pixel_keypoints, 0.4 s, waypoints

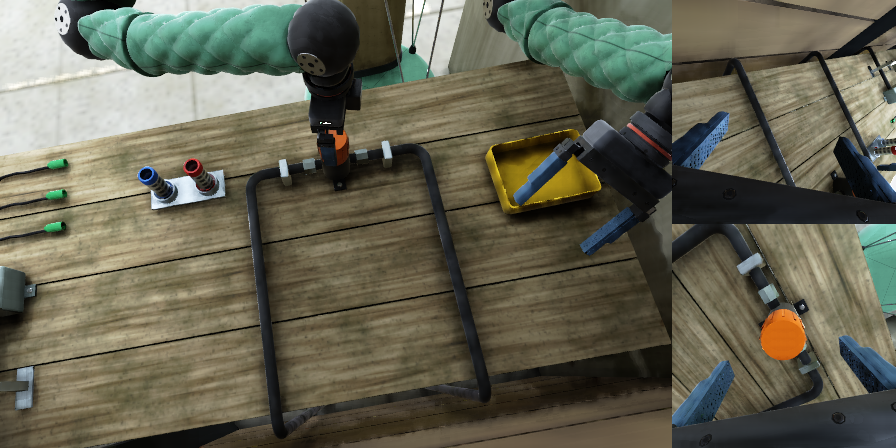R -2 -160 741, 6 32 95, 11 -94 31, 110. L 291 -5 585, -55 67 49, -82 -55 -17, 110. Camera 809, -6 -32 -95

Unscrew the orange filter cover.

R489309549492406550499334534 L800390501683451500755532500
